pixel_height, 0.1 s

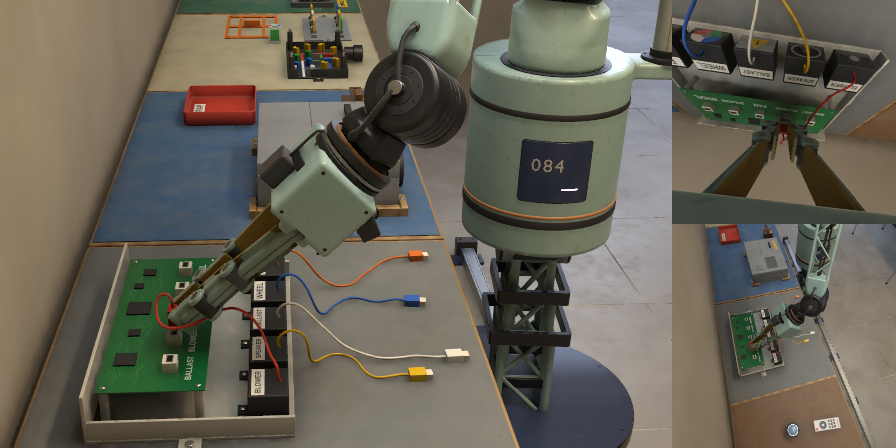R -155 555 938, -71 70 -4, 6 1 -100, 15. Base. Camera 648, 0 43 90, 100 -1 0

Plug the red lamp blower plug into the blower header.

R193309088500500500485 B500500500
